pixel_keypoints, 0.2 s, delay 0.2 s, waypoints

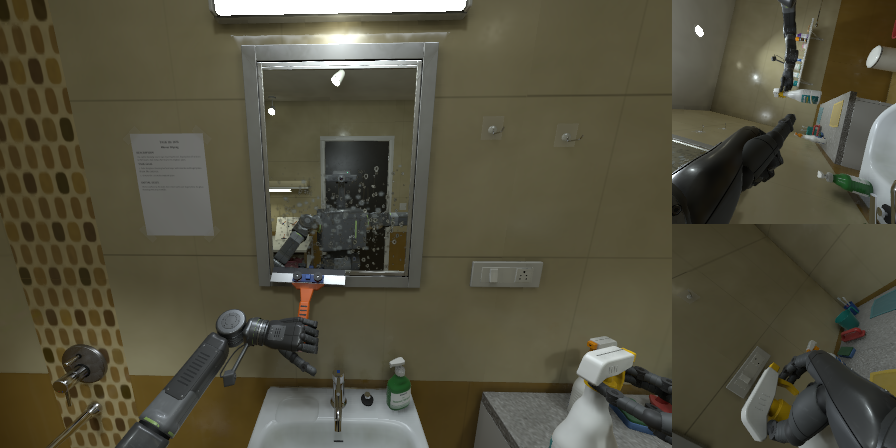R 446 247 356, -29 -19 94, 96 -6 28, 56, tips 13 9 124, 22 79 125, 4 81 126, -10 43 56, -22 42 51. L -50 329 587, 71 50 50, -70 39 60, 0, tips 69 -93 80, 22 -45 74, 5 -39 68, -12 -39 69, -29 -50 78. Base. Head 18 11. Camera 1543, 0 -98 -20

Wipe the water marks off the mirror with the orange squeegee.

R896860509764737511786722500t508517499i499492499m501491498r500499500l500500500 L441689411480708413486708412t495497500i500500495m500499494r500499498l500501498 B500500500 E498500
